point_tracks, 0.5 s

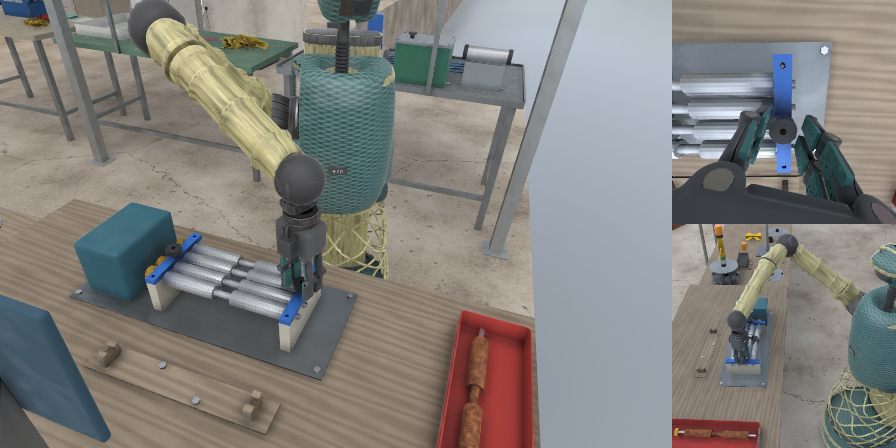R -68 113 847, -3 81 58, 80 37 -47, 42. Base. Camera 703, 4 -81 -58
0: (300.0, 231.7, 0.777)
1: (289.1, 273.5, 0.861)
2: (312.9, 287.0, 0.833)
base: (0.000, 0.000, 0.000)

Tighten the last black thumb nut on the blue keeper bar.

0: (300.0, 232.1, 0.778)
1: (285.9, 284.7, 0.836)
2: (315.0, 276.3, 0.859)
